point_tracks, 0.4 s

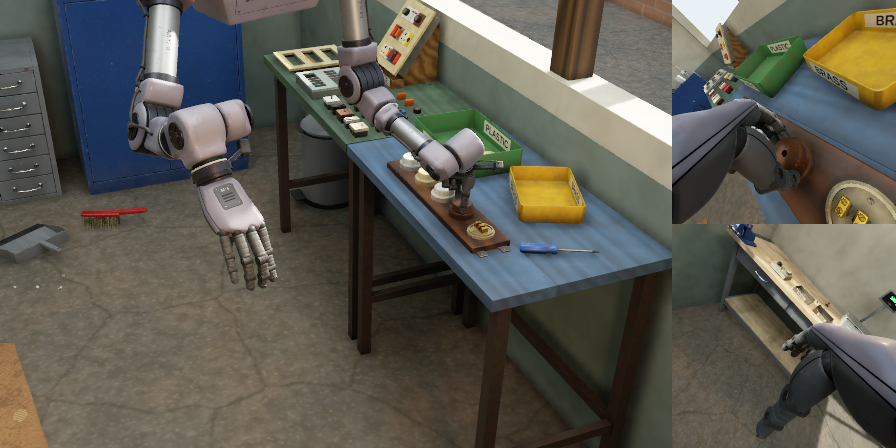R -143 60 1353, 0 86 50, 62 40 -68, 96, tips 15 -12 123, 26 105 124, 5 106 125, -16 106 122, -40 102 103. L 313 -52 2087, 1 87 50, -7 50 -86, 44, tips 13 -17 124, 23 -76 125, 5 -76 125, -12 -42 56, -28 -40 52. Base. Camera 1820, 0 -86 -50
0: (241.1, 194.1, 1.292)
1: (226.3, 245.2, 1.392)
2: (265.8, 276.1, 1.313)
3: (0.015, -0.012, 0.123)
4: (0.026, 0.105, 0.124)
5: (0.005, 0.106, 0.125)
6: (-0.016, 0.106, 0.122)
7: (-0.040, 0.102, 0.103)
10: (465.0, 157.9, 2.028)
11: (462.7, 208.2, 2.060)
12: (461.2, 195.9, 2.115)
13: (0.013, -0.017, 0.124)
14: (0.023, -0.076, 0.125)
15: (0.005, -0.076, 0.125)
16: (-0.012, -0.042, 0.056)
17: (-0.028, -0.040, 0.052)
base: (0.000, 0.000, 0.000)

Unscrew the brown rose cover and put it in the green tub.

0: (241.0, 194.1, 1.292)
1: (226.2, 245.2, 1.392)
2: (265.6, 276.1, 1.313)
10: (466.0, 155.9, 2.024)
11: (465.5, 204.6, 2.064)
12: (458.7, 195.3, 2.105)
13: (0.017, -0.040, 0.119)
14: (0.022, -0.064, 0.123)
15: (0.005, -0.068, 0.123)
16: (-0.012, -0.043, 0.056)
17: (-0.028, -0.041, 0.051)
